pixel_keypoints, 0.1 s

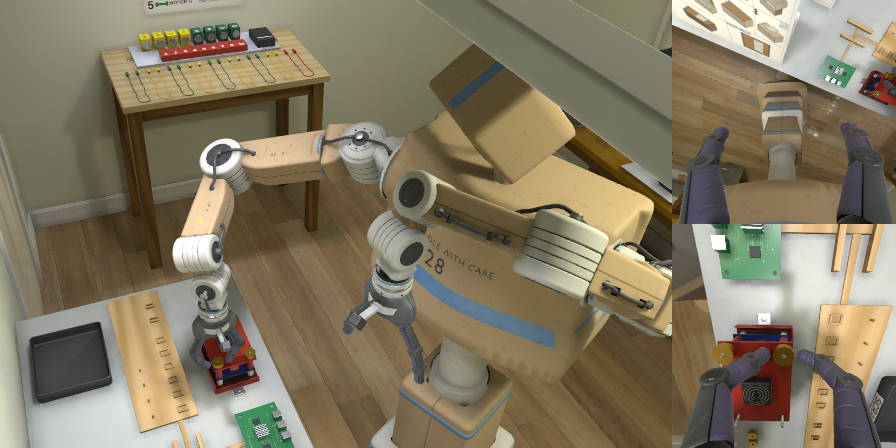R -256 295 1500, -5 78 63, -92 20 -33, 31, tips 0 -24 146, 0 24 146. L 76 207 1129, -5 78 62, -75 -44 50, 126, tips 0 75 146, 0 -74 147. Base. Camera 2095, 5 -78 -62

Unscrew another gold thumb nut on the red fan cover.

R378644500391697499372705501t500505500i500495500 L553609500512653500581724500 B500500500
